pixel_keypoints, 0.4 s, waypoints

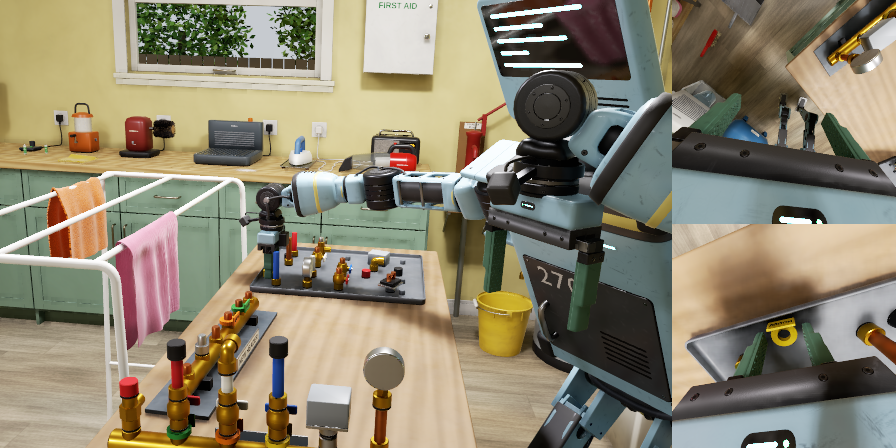R -178 129 1640, -3 97 25, 18 -24 95, 49. L 215 82 652, -3 97 25, -50 -23 84, 110. Base. Camera 556, 4 -97 -25

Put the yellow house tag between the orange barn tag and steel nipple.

R435506500433572508438566492 L707449500 B500500500
